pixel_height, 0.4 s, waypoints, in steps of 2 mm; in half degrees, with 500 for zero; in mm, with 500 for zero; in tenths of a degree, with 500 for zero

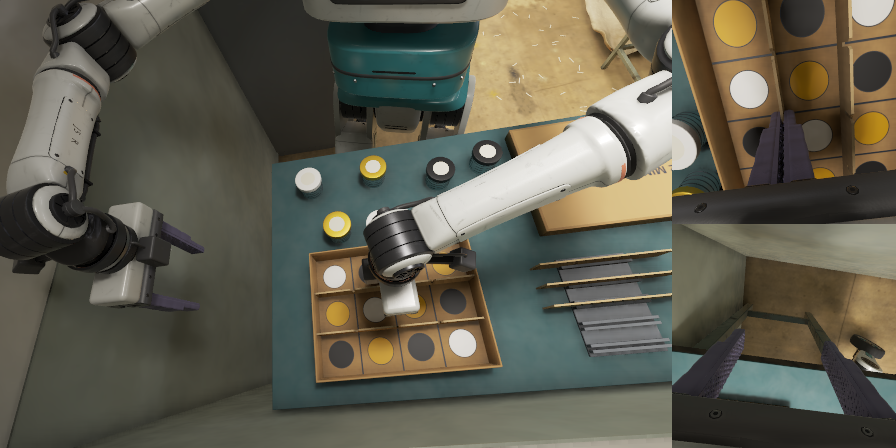R -324 486 113, 0 100 0, -8 0 100, 90. L 21 585 106, 0 100 0, 9 0 -100, 2. Base. Camera 1425, -13 92 37, 99 14 0

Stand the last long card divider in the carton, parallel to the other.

R191276469 L391285418500500500518 B500500500
